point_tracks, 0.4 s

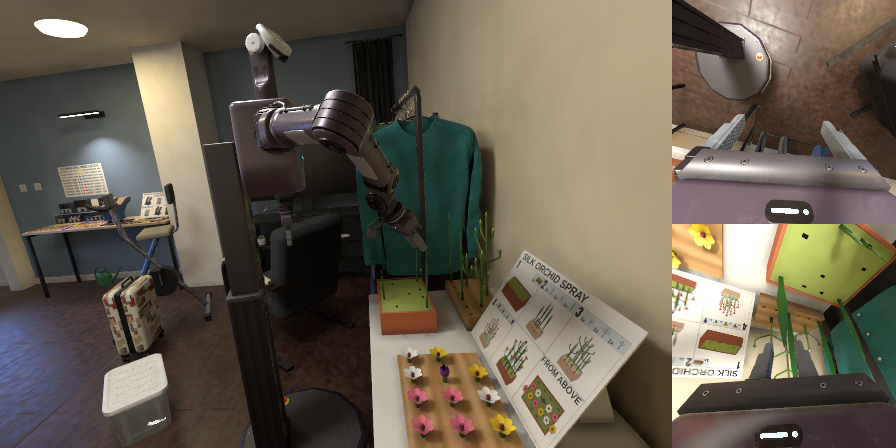R 252 64 991, 62 68 40, -38 -19 91, 30. L -213 71 1506, 10 97 24, -14 -22 97, 110. Base. Camera 614, -10 -97 -24
0: (396.4, 217.0, 0.943)
1: (422.9, 246.1, 0.969)
2: (413.0, 242.1, 1.014)
10: (285.4, 213.0, 1.478)
11: (288.9, 234.7, 1.569)
12: (288.9, 242.2, 1.444)
base: (0.000, 0.000, 0.000)

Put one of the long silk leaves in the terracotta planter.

0: (411.4, 207.4, 0.915)
1: (434.6, 235.9, 0.961)
2: (420.7, 233.4, 0.999)
10: (285.4, 213.0, 1.478)
11: (289.0, 234.7, 1.569)
12: (288.9, 242.2, 1.444)
